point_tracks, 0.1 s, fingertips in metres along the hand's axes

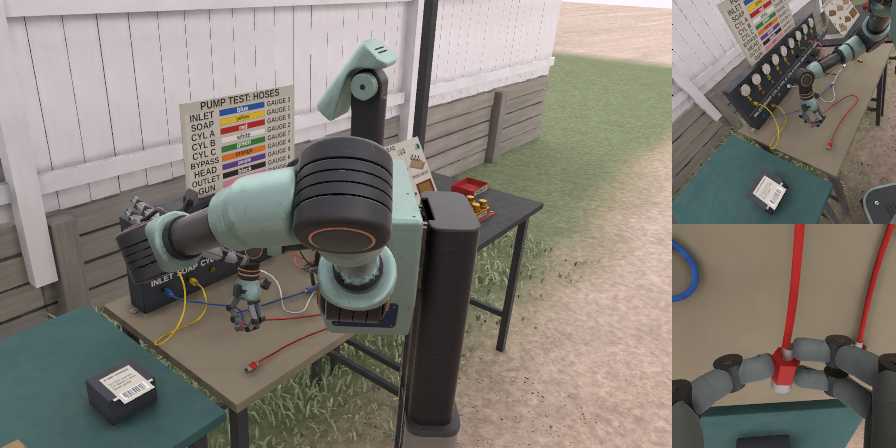R -256 288 1567, -13 97 20, 79 22 -58, 11, tips 0 -15 128, 12 13 130, -12 13 131. L -251 15 978, -3 -8 100, 90 44 7, 126, tips 0 102 126, 12 -103 129, -12 -103 129. Base. Camera 981, 3 -91 -42
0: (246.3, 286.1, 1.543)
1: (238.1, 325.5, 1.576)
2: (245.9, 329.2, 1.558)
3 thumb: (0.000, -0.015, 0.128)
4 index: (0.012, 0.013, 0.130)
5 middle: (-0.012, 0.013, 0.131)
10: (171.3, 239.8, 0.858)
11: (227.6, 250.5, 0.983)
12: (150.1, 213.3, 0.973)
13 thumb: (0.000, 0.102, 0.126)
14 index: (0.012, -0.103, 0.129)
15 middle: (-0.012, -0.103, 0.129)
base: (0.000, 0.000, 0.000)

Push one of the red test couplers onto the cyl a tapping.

0: (246.0, 274.1, 1.586)
1: (237.7, 311.9, 1.621)
2: (240.9, 314.9, 1.606)
3 thumb: (0.000, -0.002, 0.121)
4 index: (0.012, 0.002, 0.124)
5 middle: (-0.012, 0.001, 0.124)
10: (171.1, 239.4, 0.859)
11: (227.4, 250.2, 0.984)
12: (149.9, 213.1, 0.974)
13 thumb: (0.000, 0.102, 0.125)
14 index: (0.012, -0.103, 0.128)
15 middle: (-0.012, -0.103, 0.128)
